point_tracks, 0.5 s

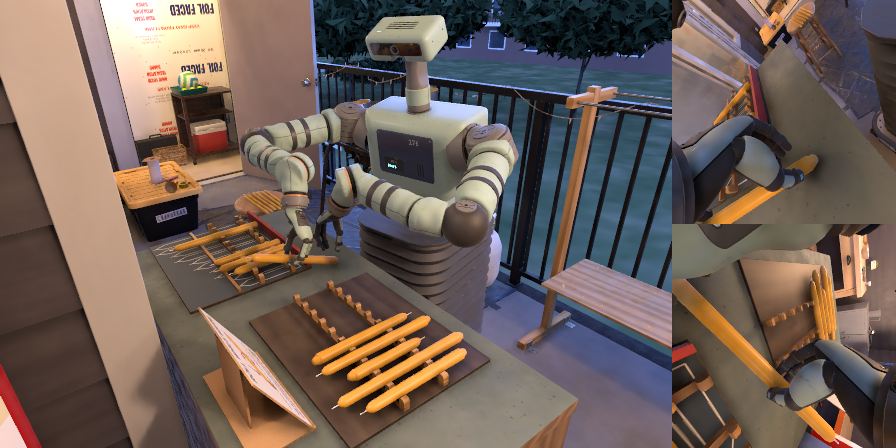R -107 78 1043, -45 84 31, 61 55 -57, 15, tips 13 27 104, 19 54 105, 3 54 105. L -12 58 1150, 10 96 28, 75 11 -65, 27, tips 13 -19 105, 17 -59 105, 3 -59 105. Base. Camera 1468, -4 -90 -44
0: (311.5, 213.4, 1.006)
1: (285.1, 252.1, 1.053)
2: (293.3, 260.9, 1.033)
3: (0.013, 0.027, 0.104)
4: (0.019, 0.054, 0.105)
5: (0.003, 0.054, 0.105)
10: (325.4, 200.3, 1.117)
11: (337.3, 246.6, 1.134)
12: (323.6, 244.0, 1.165)
13: (0.013, -0.019, 0.105)
14: (0.017, -0.059, 0.105)
15: (0.003, -0.059, 0.105)
base: (0.000, 0.000, 0.000)

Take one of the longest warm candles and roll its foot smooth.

0: (311.6, 213.4, 1.005)
1: (286.9, 254.0, 1.049)
2: (291.7, 259.1, 1.037)
3: (0.015, 0.046, 0.097)
4: (0.018, 0.041, 0.101)
5: (0.003, 0.048, 0.103)
10: (325.1, 202.2, 1.118)
11: (334.9, 248.1, 1.140)
12: (325.3, 246.2, 1.162)
13: (0.013, -0.026, 0.105)
14: (0.017, -0.050, 0.105)
15: (0.003, -0.050, 0.105)
